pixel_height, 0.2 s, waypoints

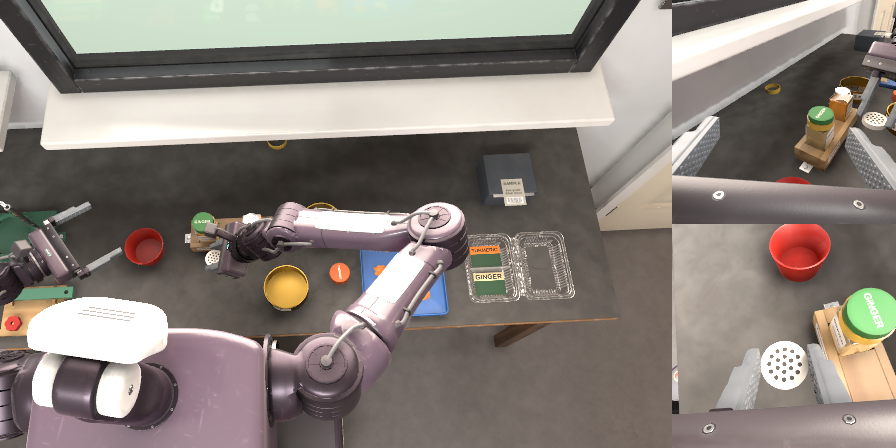R -270 1191 375, -64 76 7, 10 0 99, 40. L -488 1087 401, 74 25 62, 60 15 -78, 110. Base. Camera 1309, 0 93 36, 100 0 0

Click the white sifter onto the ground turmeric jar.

R227235139500512501490 L099229222500500500500
